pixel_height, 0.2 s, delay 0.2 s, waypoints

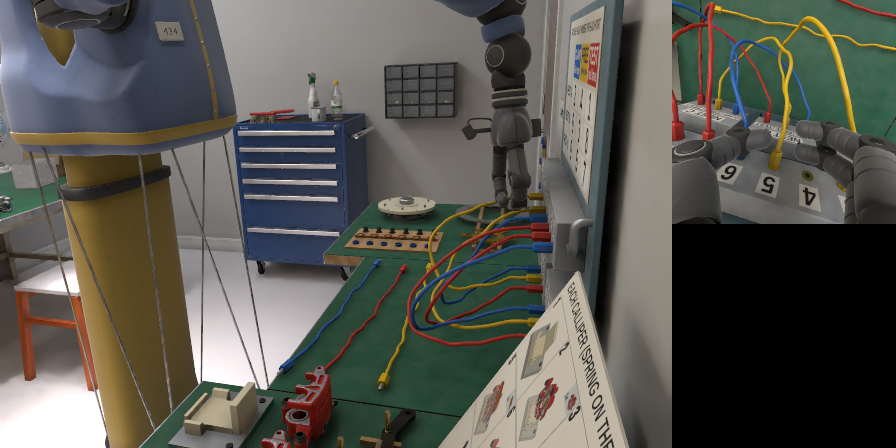R 307 270 955, 4 99 -14, 14 13 98, 26, tips 0 -26 159, 15 22 160, -15 23 160. Base. Camera 499, -1 29 96, 100 5 0

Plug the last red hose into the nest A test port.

R489188256501482502509t500496500i500505500m500505500 B500500500
